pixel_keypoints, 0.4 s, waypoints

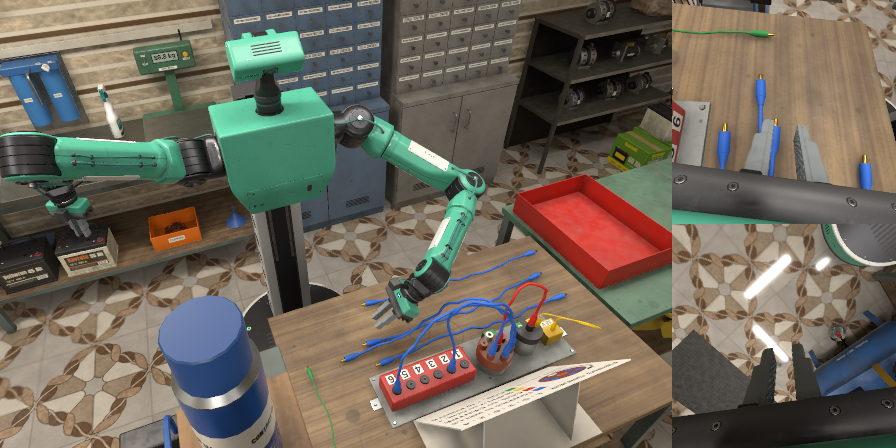R -786 25 1377, 4 76 65, 99 8 -15, 17. L 119 272 1252, -65 66 38, -21 -64 74, 22. Base. Camera 1128, -3 -76 -65

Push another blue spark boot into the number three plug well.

R231465500 L558631517527665505533683506
